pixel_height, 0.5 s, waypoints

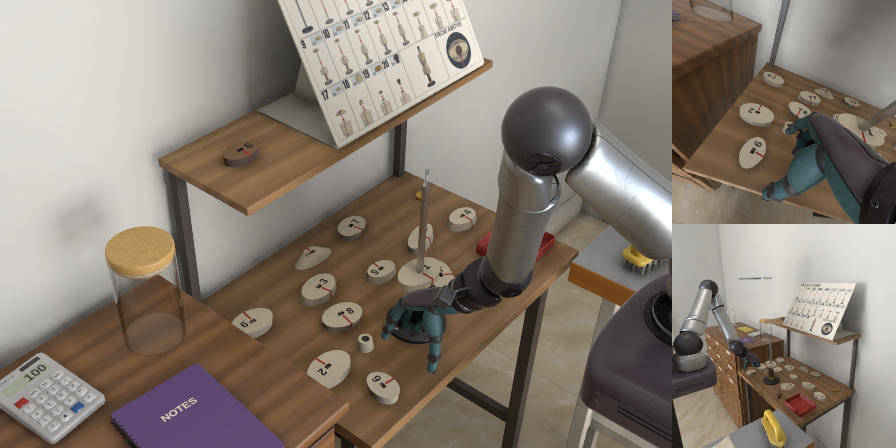R 118 997 993, -22 95 -21, -68 0 73, 61, tips 15 -5 124, 15 99 126, 7 43 74, -10 40 66, -21 39 59. Base. Camera 1070, 0 60 80, 100 0 0

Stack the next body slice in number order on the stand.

R338349055500426500499t500500500m500500500r500500500l500500500 B500500500
